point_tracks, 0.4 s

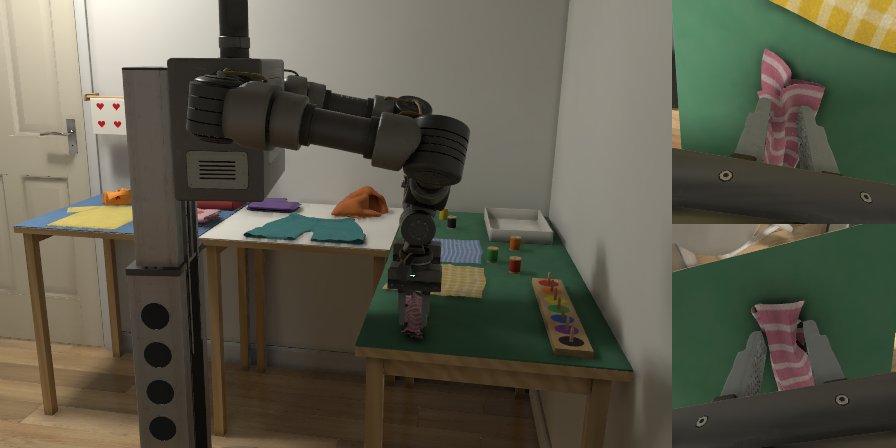R 165 204 1354, -1 97 25, -98 -5 17, 35. L 193 160 1527, -1 97 25, 98 5 -18, 25. Base. Camera 1332, 1 -97 -25
0: (414.4, 265.0, 1.324)
1: (425.1, 319.2, 1.349)
2: (399.2, 317.1, 1.359)
10: (416.6, 241.6, 1.497)
11: (423.9, 290.0, 1.523)
12: (405.2, 288.6, 1.531)
base: (0.000, 0.000, 0.000)

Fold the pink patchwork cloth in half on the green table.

0: (410.4, 248.9, 1.316)
1: (423.2, 303.9, 1.341)
2: (393.2, 301.7, 1.352)
10: (414.3, 226.5, 1.491)
11: (425.6, 275.6, 1.515)
12: (398.9, 273.7, 1.527)
